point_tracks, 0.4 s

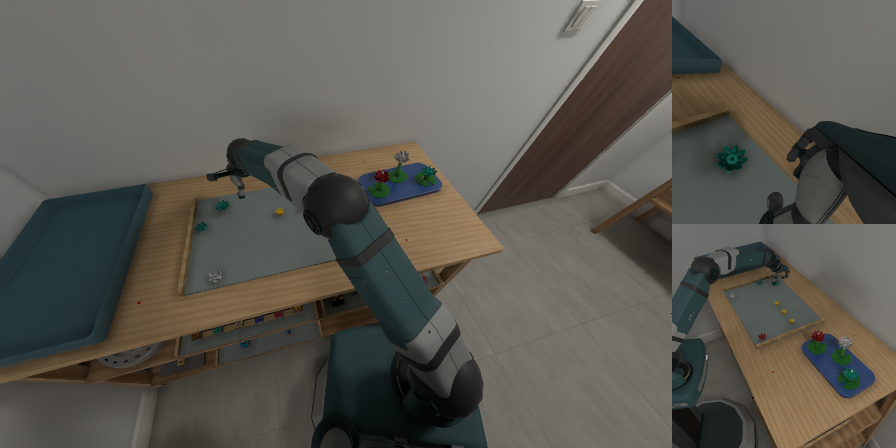R -336 -114 770, -17 67 72, -46 -70 54, 29, tips 16 16 107, 16 78 108, 6 44 74. Camera 615, 0 -61 -80
0: (231.9, 159.2, 0.683)
1: (239.0, 194.3, 0.757)
2: (235.8, 185.4, 0.783)
3: (0.016, 0.016, 0.107)
4: (0.016, 0.078, 0.108)
5: (0.006, 0.044, 0.074)

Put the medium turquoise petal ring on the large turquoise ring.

0: (213.8, 169.0, 0.696)
1: (222.8, 202.7, 0.769)
2: (219.2, 193.8, 0.794)
4: (0.016, 0.078, 0.107)
